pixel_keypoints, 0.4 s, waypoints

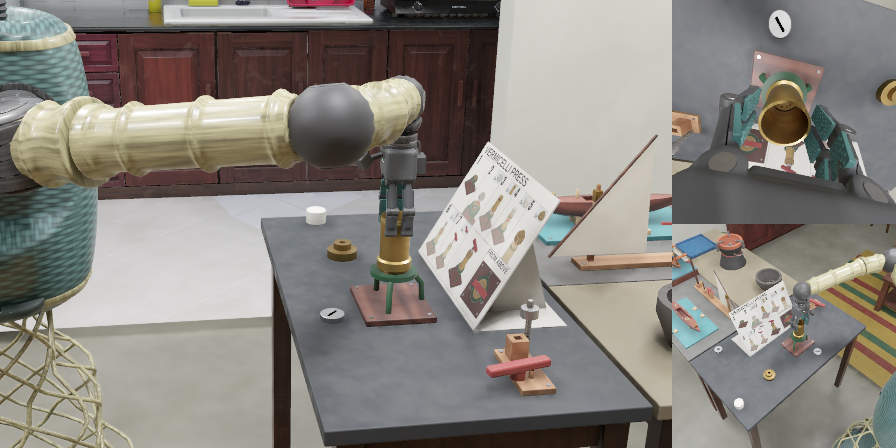R 111 -5 1823, -2 94 34, -10 -34 93, 67. Camera 791, 2 -94 -34

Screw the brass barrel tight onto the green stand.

R561402501578503509540486492
